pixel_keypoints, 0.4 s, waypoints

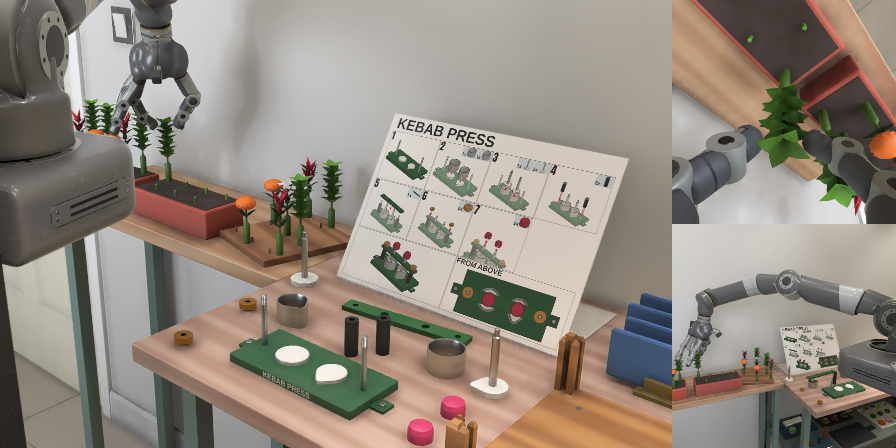R -350 -214 1705, -3 82 58, -100 2 -8, 30, tips 0 -29 175, 30 98 175, 0 25 178, -30 97 175. Camera 583, 1 -94 -34

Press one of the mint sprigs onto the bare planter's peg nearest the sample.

R324261499344342499315342499t500496500i500500500m500504500r500503499
